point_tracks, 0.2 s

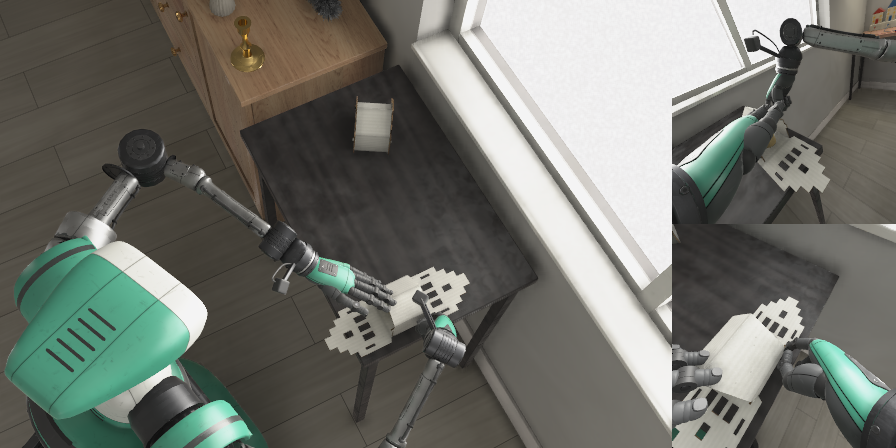R 168 236 1674, -54 26 80, 74 -31 60, 0, tips 33 78 94, 29 109 122, 5 40 64, -10 38 59, -22 37 55. L 15 186 1640, 15 75 64, -98 3 20, 30, tips 55 -104 74, 27 -143 97, 6 -154 101, -19 -145 97, -39 -120 88. Base. Camera 2450, 2 -42 -91
0: (450.0, 324.4, 1.578)
1: (410.2, 334.7, 1.668)
2: (416.5, 331.0, 1.680)
3: (0.033, 0.078, 0.094)
4: (0.029, 0.109, 0.122)
5: (0.005, 0.040, 0.064)
6: (-0.010, 0.038, 0.059)
7: (-0.022, 0.037, 0.055)
10: (333.2, 270.9, 1.563)
11: (330.4, 311.5, 1.645)
12: (353.6, 311.3, 1.635)
13: (0.055, -0.104, 0.074)
14: (0.027, -0.143, 0.097)
15: (0.006, -0.154, 0.101)
16: (-0.019, -0.145, 0.097)
17: (-0.039, -0.120, 0.088)
base: (0.000, 0.000, 0.000)

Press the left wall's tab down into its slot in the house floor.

0: (450.2, 324.7, 1.587)
1: (409.7, 335.6, 1.675)
2: (415.9, 332.0, 1.687)
4: (0.026, 0.112, 0.120)
10: (335.0, 271.6, 1.574)
11: (332.8, 312.5, 1.653)
12: (349.0, 312.5, 1.648)
14: (0.027, -0.143, 0.098)
15: (-0.004, -0.141, 0.112)
16: (-0.017, -0.133, 0.109)
17: (-0.039, -0.123, 0.085)
